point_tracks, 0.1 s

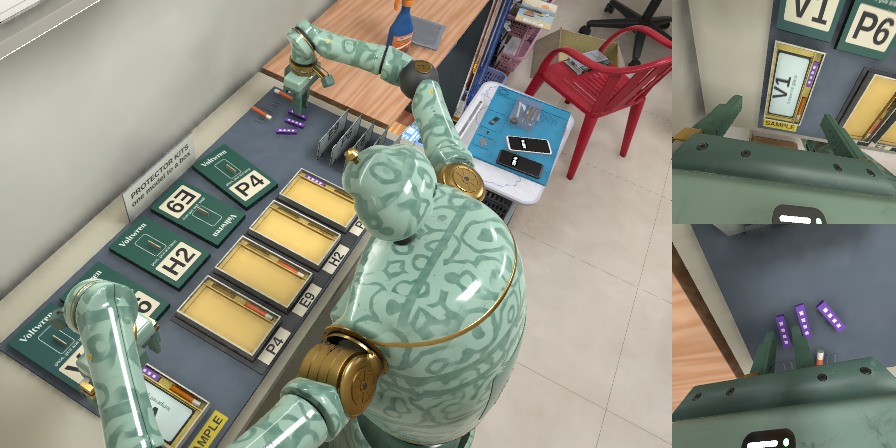R -95 -313 1549, -10 62 78, -47 66 -58, 23. L -335 244 939, -10 62 78, 50 -64 58, 110. Base. Camera 1898, 11 -61 -78
0: (301.9, 68.4, 1.455)
1: (303.5, 101.2, 1.562)
2: (295.4, 109.9, 1.537)
10: (113.4, 339.3, 0.846)
11: (155.2, 343.2, 0.977)
12: (98.3, 407.2, 0.901)
base: (0.000, 0.000, 0.000)

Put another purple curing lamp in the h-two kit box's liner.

0: (301.9, 71.1, 1.463)
1: (303.1, 103.8, 1.568)
2: (295.7, 111.9, 1.545)
10: (113.3, 339.3, 0.846)
11: (155.1, 343.2, 0.977)
12: (98.3, 407.2, 0.901)
